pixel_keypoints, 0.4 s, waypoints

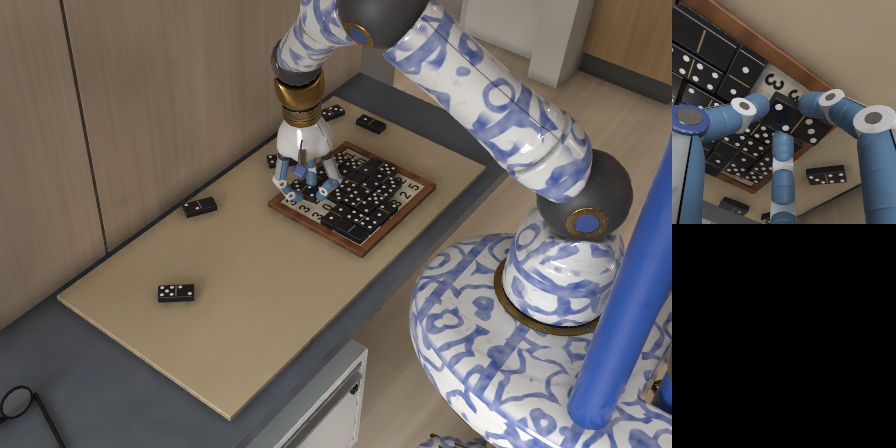R -43 -58 1425, 5 71 70, -85 -34 41, 27, tips 0 -21 146, 19 10 146, -19 10 147. Base. Camera 995, 5 -73 -68

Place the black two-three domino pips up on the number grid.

R520360509532433522513437507t500504498i494497497m507498497 B500500500
